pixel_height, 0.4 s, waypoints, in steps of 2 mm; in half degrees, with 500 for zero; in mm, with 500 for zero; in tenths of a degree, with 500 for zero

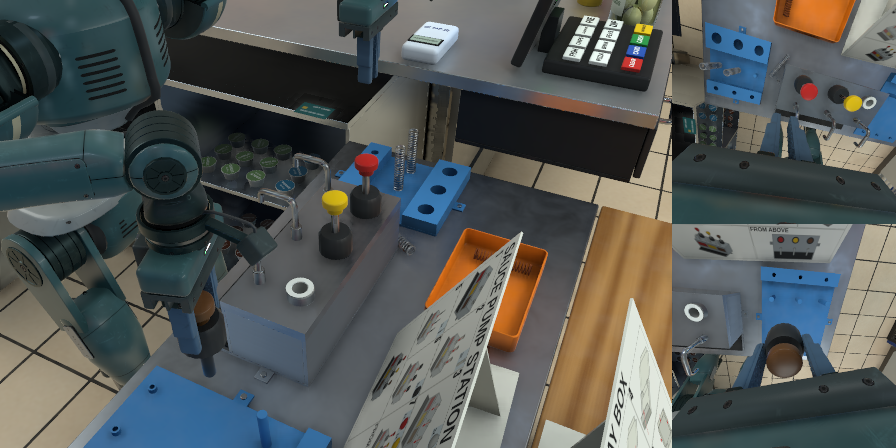R -153 498 446, 0 100 -1, -16 -1 -99, 50. L 43 423 879, -1 100 0, -43 -1 -90, 12. Base. Camera 1567, -1 63 77, 100 1 0

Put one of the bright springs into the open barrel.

R198320535500500500492 L369084560496506493528 B500500500
